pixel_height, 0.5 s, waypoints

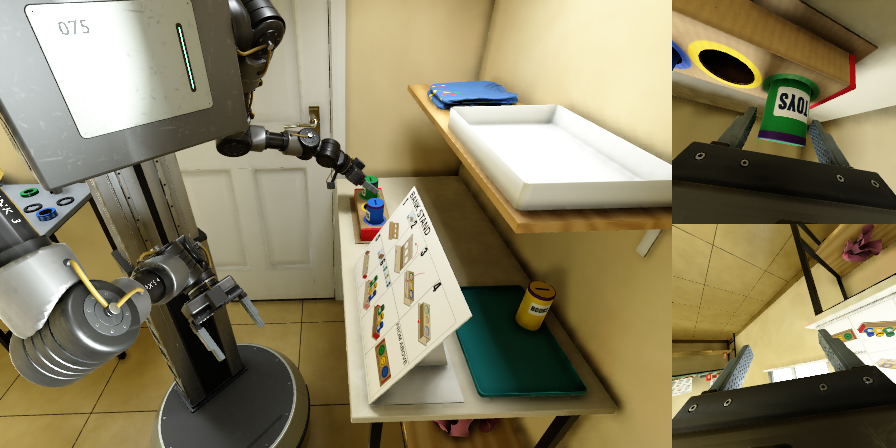R -207 605 455, 60 64 -49, 64 0 77, 91. L 119 607 1108, 72 67 17, -23 0 97, 74. Base. Camera 700, -1 57 82, 100 1 0

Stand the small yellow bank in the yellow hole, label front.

R239337095 L366173146500500502500 B500500500
